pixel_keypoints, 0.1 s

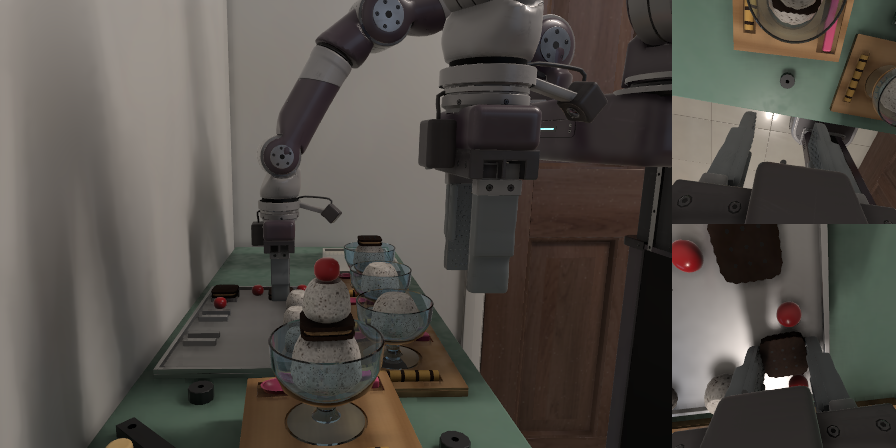R -93 110 810, 0 98 18, -8 -18 98, 42. L 111 33 385, -2 98 18, -5 -18 98, 53. Base. Camera 272, 1 -98 -18

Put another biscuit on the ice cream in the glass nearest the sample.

R444477494445590497446574491 L646333500 B500500500
